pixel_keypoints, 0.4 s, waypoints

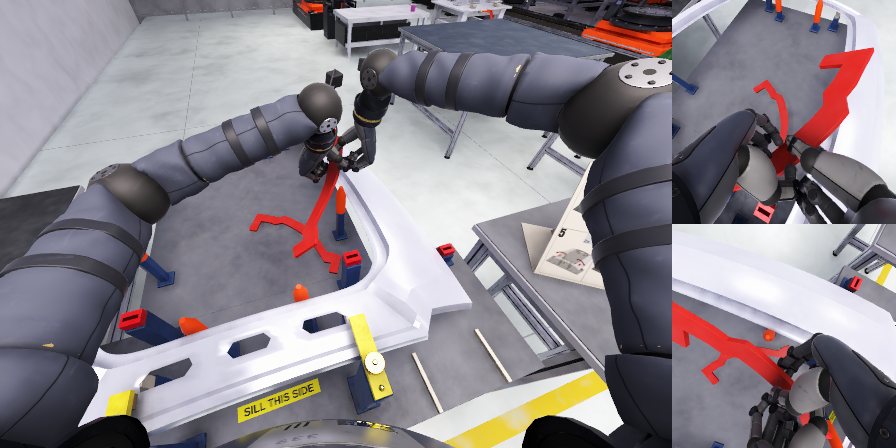R 2 -156 605, -74 42 53, 67 34 67, 14, tips 16 32 124, 24 59 126, 6 61 125, -10 40 66, -21 39 60. L -5 -128 603, 53 38 76, 81 3 -58, 19, tips 21 -23 108, 17 -68 109, 7 -45 63, -10 -43 56, -22 -41 51. Base. Head 0 50. Camera 738, 0 -64 -77

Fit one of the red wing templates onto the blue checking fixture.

R540360499496401504503409496t500506500i500500500m499498500r500500500l500499500 L467375497500421505493422491t499479491i505522486m500500500r500501500l501501501 B500500500
